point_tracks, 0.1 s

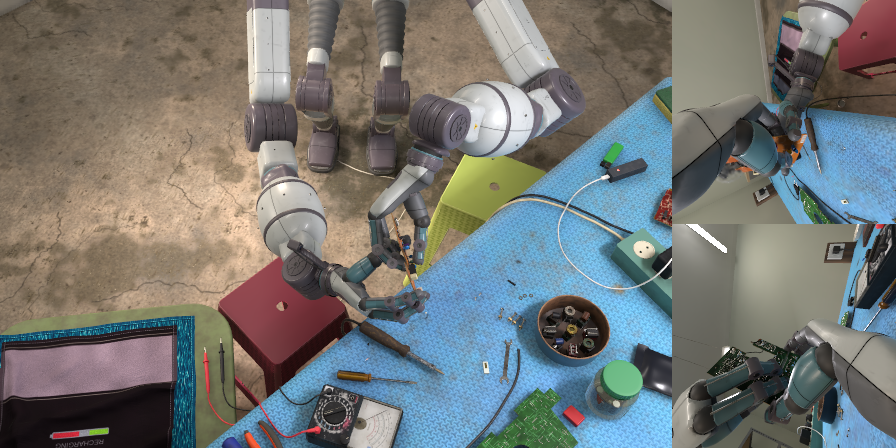R 132 84 1452, 83 -44 -35, 15 77 -62, 99, tips 21 -3 153, 30 120 155, 6 112 155. L 134 60 1454, 28 95 12, 96 -27 -10, 8, tips 21 -45 153, 30 -73 154, 6 -74 154. Camera 1397, 0 -56 -83
0: (352.5, 296.5, 1.494)
1: (401.2, 243.7, 1.489)
2: (414.6, 296.7, 1.416)
3: (0.021, -0.003, 0.153)
4: (0.030, 0.120, 0.155)
5: (0.006, 0.112, 0.155)
10: (390.5, 193.1, 1.439)
11: (416.2, 254.2, 1.452)
12: (401.3, 258.3, 1.455)
13: (0.021, -0.045, 0.153)
14: (0.030, -0.073, 0.154)
15: (0.006, -0.074, 0.154)

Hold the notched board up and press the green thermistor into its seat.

0: (352.3, 296.5, 1.494)
1: (401.8, 246.8, 1.485)
2: (413.6, 293.3, 1.420)
3: (0.024, 0.027, 0.155)
4: (0.029, 0.094, 0.157)
5: (0.006, 0.106, 0.155)
10: (390.6, 193.0, 1.439)
11: (414.2, 254.7, 1.453)
12: (403.5, 257.7, 1.455)
13: (0.024, -0.070, 0.143)
14: (0.029, -0.055, 0.147)
15: (0.006, -0.064, 0.150)
